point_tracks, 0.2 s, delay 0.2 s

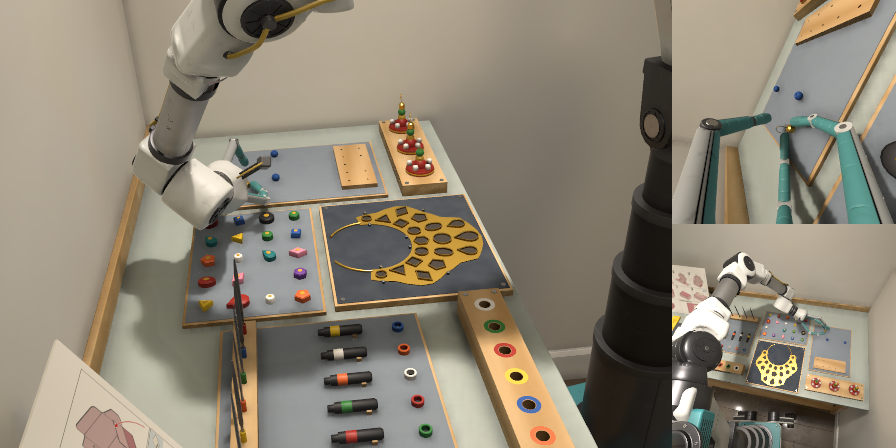R -164 -80 1345, 10 -14 99, 0 99 14, 29, tips 0 -29 199, 15 9 199, -14 9 199. Base. Camera 658, -4 -85 -53
0: (227.6, 184.3, 1.227)
1: (243.3, 164.8, 1.342)
2: (243.9, 191.9, 1.349)
3: (0.000, -0.029, 0.199)
4: (0.015, 0.009, 0.199)
5: (-0.014, 0.009, 0.199)
base: (0.000, 0.000, 0.000)

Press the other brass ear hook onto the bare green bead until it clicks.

0: (224.7, 178.9, 1.207)
1: (241.0, 166.4, 1.325)
2: (241.6, 188.5, 1.328)
3: (0.000, -0.019, 0.198)
4: (0.010, 0.006, 0.197)
5: (-0.010, 0.005, 0.197)
